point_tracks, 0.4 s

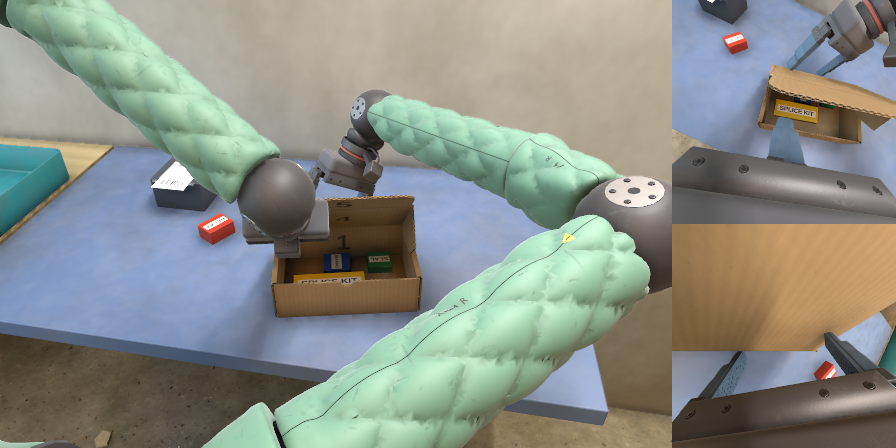R -20 -11 999, -43 85 30, -76 -16 -63, 108. L -64 22 812, 1 25 97, 100 -4 0, 0. Camera 1466, -3 -82 -57
0: (352.6, 159.4, 0.963)
1: (349.9, 222.4, 1.040)
2: (296.4, 210.9, 0.959)
10: (284.0, 216.8, 0.696)
11: (298.9, 237.4, 0.812)
12: (285.6, 238.0, 0.812)

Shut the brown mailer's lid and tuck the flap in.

0: (352.5, 159.6, 0.964)
1: (350.0, 222.5, 1.040)
2: (296.6, 211.4, 0.960)
10: (318.3, 160.6, 0.666)
11: (329.6, 214.8, 0.767)
12: (315.5, 215.3, 0.767)
